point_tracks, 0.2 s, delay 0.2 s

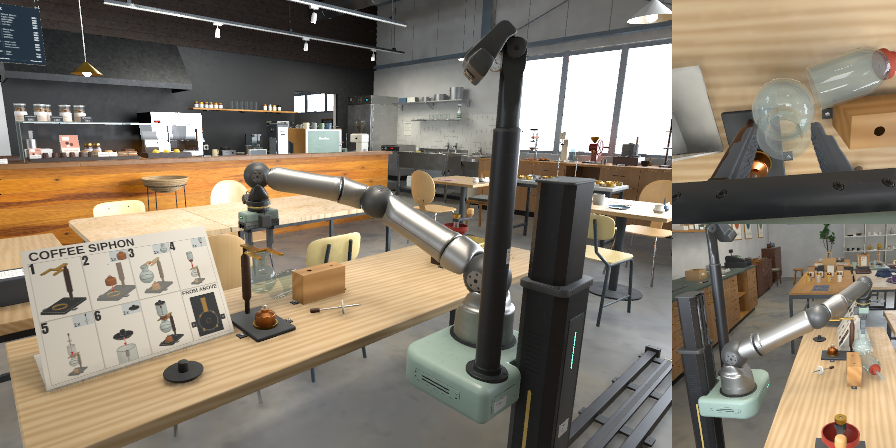R -227 78 1305, 0 98 21, 77 -13 62, 55. Base. Camera 525, 1 -98 -21
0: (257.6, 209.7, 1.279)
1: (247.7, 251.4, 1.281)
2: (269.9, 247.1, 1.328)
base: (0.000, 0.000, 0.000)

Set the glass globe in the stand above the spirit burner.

0: (273.2, 196.1, 1.222)
1: (264.3, 239.5, 1.228)
2: (284.1, 235.9, 1.269)
